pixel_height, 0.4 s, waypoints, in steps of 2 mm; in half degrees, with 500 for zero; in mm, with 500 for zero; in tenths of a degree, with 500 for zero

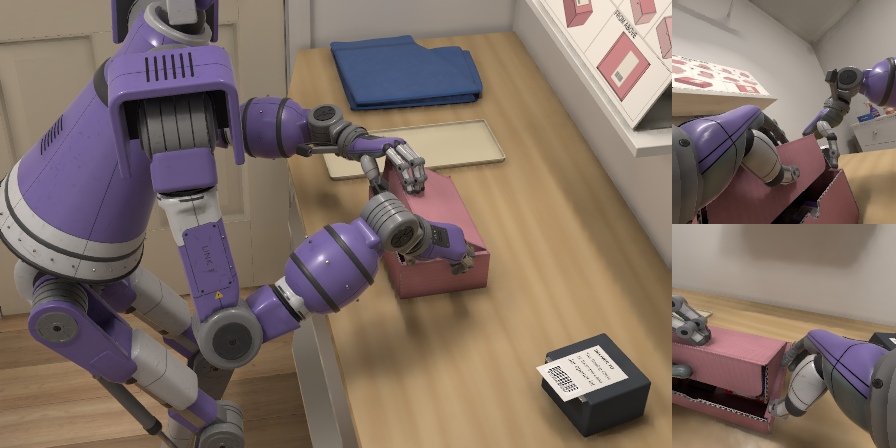R 164 1183 1433, -10 88 46, 99 3 16, 55, tips 14 12 124, 21 82 125, 4 83 125, -12 83 122. L 116 1135 1545, 43 54 -72, -53 80 28, 34, tips 19 -24 124, 21 -74 126, 4 -72 125, -13 -68 122. Base. Camera 2023, 0 61 79, 100 0 0

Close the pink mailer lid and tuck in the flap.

R430260415499500500499t497501500i500502500m500499500r500500500 L394206431505504492514t496510500i500494499m500492500r500488500 B500500500
